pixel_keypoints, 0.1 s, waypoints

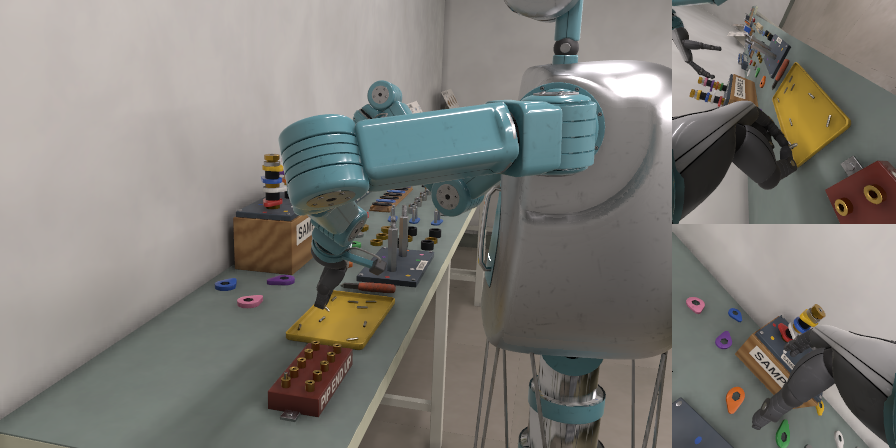R 7 -105 1612, 0 97 25, -99 -4 15, 96, tips 15 -12 123, 21 106 124, 4 106 125. L -28 147 1208, -33 90 28, -17 24 -96, 0, tips 18 -37 106, 19 -53 108, 7 -44 67. Base. Camera 517, 0 -97 -25

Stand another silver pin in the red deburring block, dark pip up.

R502357499526434499478432500 L517575408462653399464644406t500497499i500502499m500500500 B500500500
